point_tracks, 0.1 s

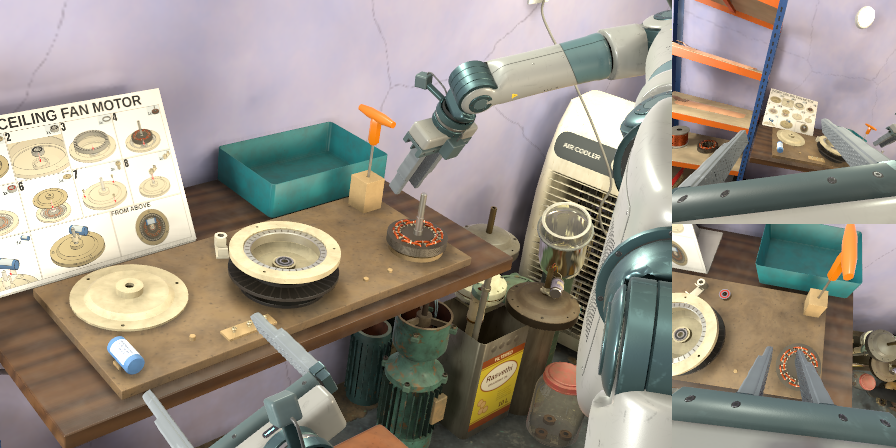R 132 -78 1711, -38 58 72, 76 -25 60, 40. L -134 150 969, -54 -39 75, 78 -56 28, 128. Base. Camera 920, 10 -87 -48
0: (434.8, 140.0, 1.625)
1: (394.0, 185.1, 1.693)
2: (416.6, 178.1, 1.729)
10: (263.4, 426.4, 0.880)
11: (264.9, 323.0, 0.990)
12: (150.6, 406.5, 0.949)
base: (0.000, 0.000, 0.000)

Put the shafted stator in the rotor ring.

0: (454.4, 136.4, 1.652)
1: (413.3, 180.9, 1.719)
2: (434.7, 173.8, 1.756)
10: (263.2, 426.5, 0.880)
11: (264.8, 323.0, 0.990)
12: (150.5, 406.6, 0.949)
